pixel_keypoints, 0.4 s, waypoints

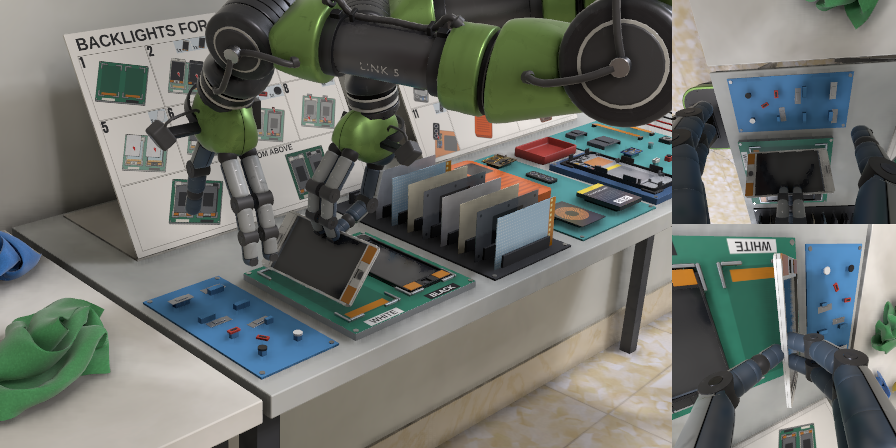R -3 3 1215, -35 93 10, -65 -17 -74, 0, tips 0 -8 144, 12 8 146, -12 9 146. L -118 0 1093, -2 92 39, -56 -33 76, 126, tips 0 75 145, 12 -74 147, -12 -74 147. Base. Camera 1366, 3 -92 -39

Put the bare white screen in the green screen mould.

R541375502507516506497512506t500507497i500492496m500491496 L386338500 B500500500
